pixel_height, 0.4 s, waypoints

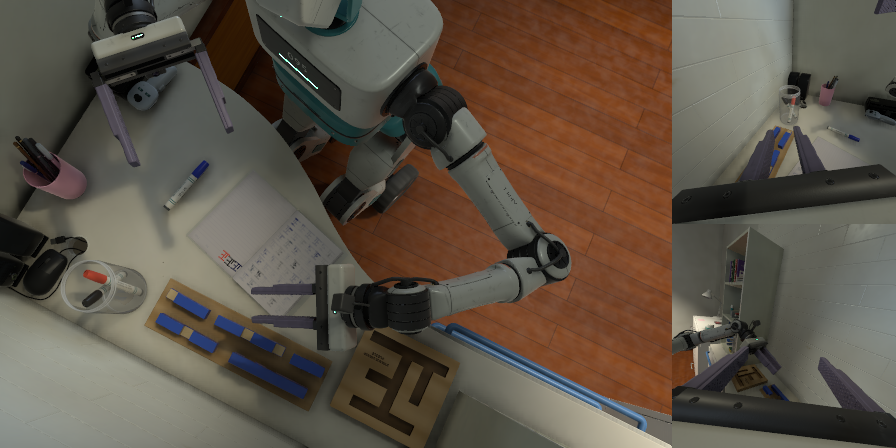R -213 671 251, 39 9 -92, -92 -7 -39, 128. L -116 844 24, -89 46 3, -3 -12 99, 36. Base. Camera 1104, 1 98 19, 100 -1 0

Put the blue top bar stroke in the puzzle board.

R179139433500500500500 L215327165491534483500 B500500500
